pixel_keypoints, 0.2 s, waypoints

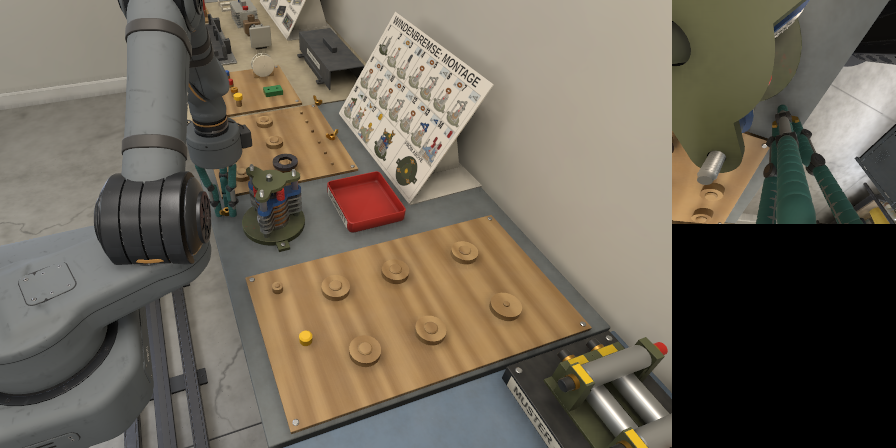R -237 -34 1037, -2 73 68, 0 68 -73, 18. Base. Camera 1549, 1 -73 -68

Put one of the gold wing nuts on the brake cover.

R381396487390461482388470494
